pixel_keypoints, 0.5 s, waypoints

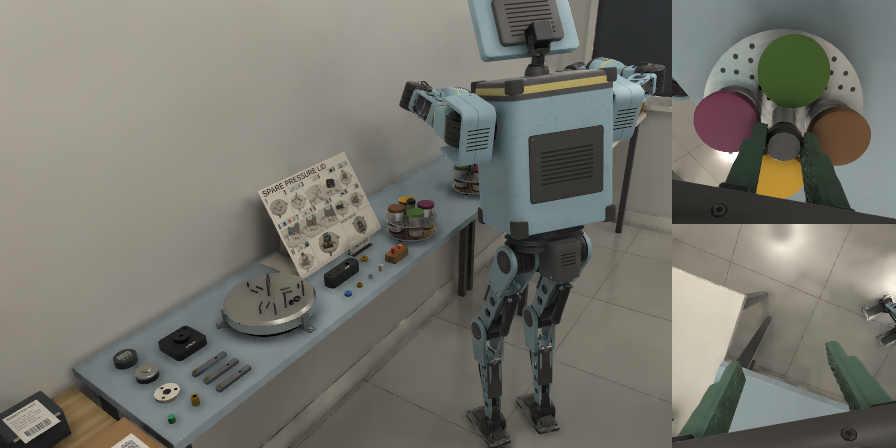R 983 -416 2331, 17 90 41, -8 43 -90, 72. L 549 -257 2242, 6 90 44, -10 -43 90, 30. Base. Camera 895, -7 -90 -43

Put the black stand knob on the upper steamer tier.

R736305500 L638359500641401494634404506 B500500500
